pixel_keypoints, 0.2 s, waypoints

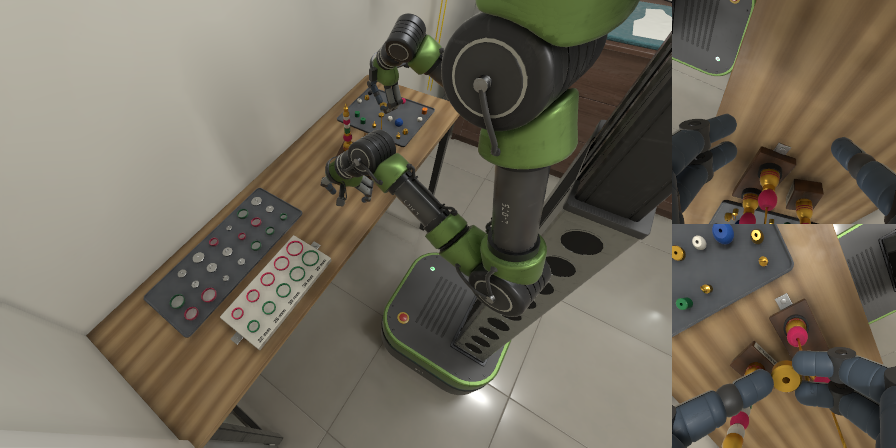R 138 -344 975, 8 56 83, 53 68 -51, 13, tips 0 -16 129, 12 14 131, -12 14 130. L 35 -84 896, 14 32 94, -97 -15 19, 71, tips 0 45 145, 12 -43 146, -12 -43 147. Base. Camera 1629, -8 -56 -82

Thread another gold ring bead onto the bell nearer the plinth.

R528291438525347442532353448t500502499i500498499m500499500 L507421500495449501529456499t500500500i500500500m500500500 B500499500
